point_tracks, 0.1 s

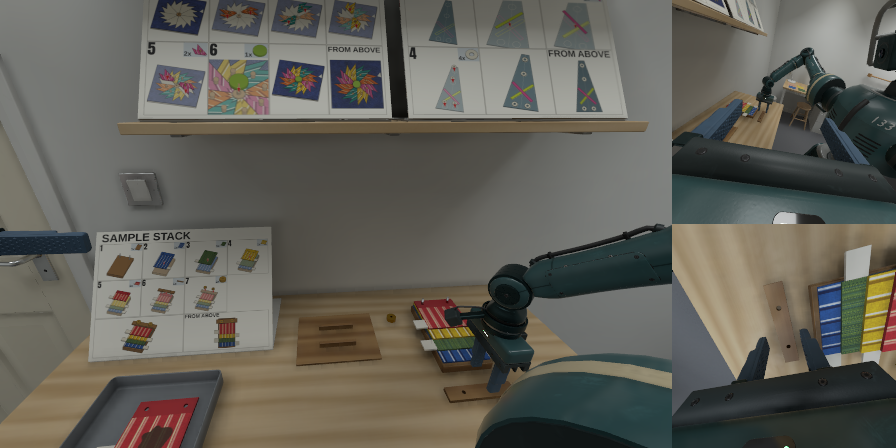R 296 295 518, 0 92 39, -10 -39 92, 44. L -256 41 211, 98 -1 20, 19 36 -91, 110. Base. Camera 535, 0 -92 -39
0: (499.1, 325.6, 0.470)
1: (494.6, 387.5, 0.488)
2: (474.6, 358.0, 0.547)
10: (-185.9, 282.0, 0.187)
11: (-83.6, 333.8, 0.152)
12: (76.1, 240.0, 0.271)
base: (0.000, 0.000, 0.000)

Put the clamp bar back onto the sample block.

0: (497.7, 330.6, 0.474)
1: (494.4, 391.9, 0.492)
2: (474.5, 362.2, 0.550)
10: (-186.0, 281.7, 0.187)
11: (-83.6, 333.4, 0.152)
12: (76.1, 239.8, 0.271)
